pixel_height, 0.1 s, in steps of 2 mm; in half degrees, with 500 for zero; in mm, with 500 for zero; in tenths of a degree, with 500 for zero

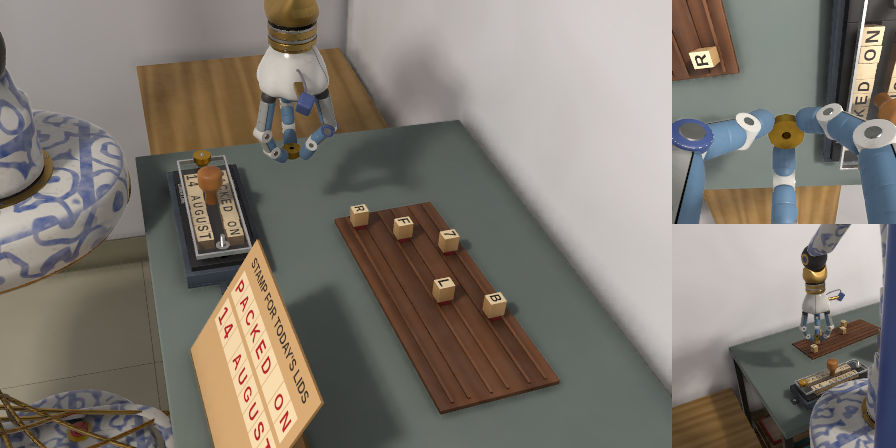R -40 571 915, 0 100 1, -95 0 31, 20, tips 0 -17 145, 16 9 146, -16 10 146. Base. Camera 1499, 2 61 80, 100 -3 0

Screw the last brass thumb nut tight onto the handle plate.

R260165464500500501485t500509496i487493493m511493494 B500500500
